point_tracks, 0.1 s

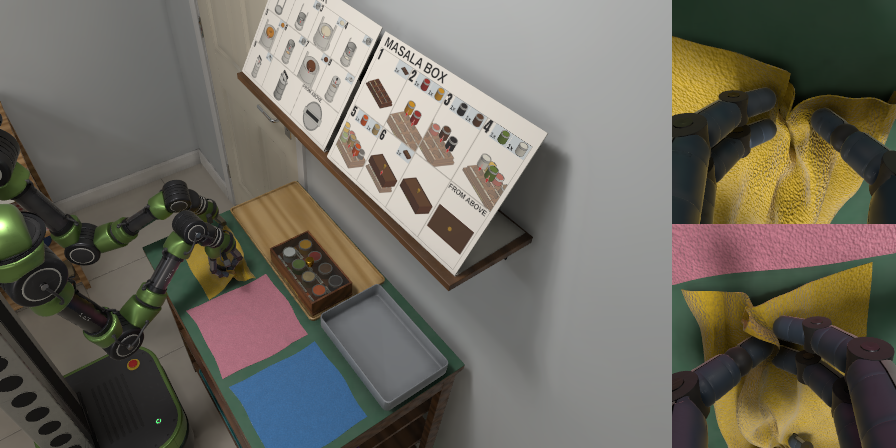R -334 142 1648, -2 70 71, -87 34 -35, 0, tips 0 -15 143, 12 2 143, -12 -3 145. L -413 46 1788, -1 70 71, 81 -42 42, 23, tips 0 27 145, 12 -14 148, -12 -12 147. Base. Camera 1343, 0 -69 -72
0: (219.0, 243.1, 1.563)
1: (227.5, 268.6, 1.652)
2: (221.2, 271.1, 1.645)
3: (0.000, -0.015, 0.143)
4: (0.012, 0.002, 0.143)
5: (-0.012, -0.003, 0.145)
10: (203.3, 210.7, 1.702)
11: (215.0, 234.1, 1.797)
12: (203.1, 239.7, 1.779)
13: (0.000, 0.027, 0.145)
14: (0.012, -0.014, 0.148)
15: (-0.012, -0.012, 0.147)
base: (0.000, 0.000, 0.000)

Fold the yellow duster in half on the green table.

0: (219.2, 243.1, 1.563)
1: (227.6, 268.7, 1.652)
2: (221.4, 271.1, 1.645)
3: (0.000, -0.009, 0.141)
4: (0.012, -0.001, 0.142)
5: (-0.012, -0.009, 0.142)
10: (203.4, 211.2, 1.704)
11: (214.5, 234.9, 1.798)
12: (203.7, 239.9, 1.782)
13: (0.000, 0.028, 0.146)
14: (0.012, -0.010, 0.147)
15: (-0.012, -0.007, 0.147)
